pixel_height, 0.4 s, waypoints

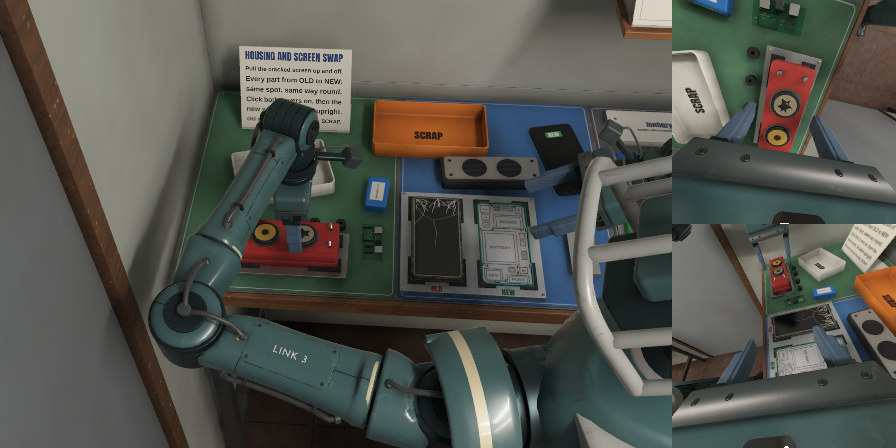R 290 863 734, -86 51 5, 6 0 100, 78. L -62 927 758, 0 100 1, -7 1 -100, 76. Base. Camera 1010, 0 77 63, 100 0 0

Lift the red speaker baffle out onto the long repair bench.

R536207148500500500500 L298238044500499500500
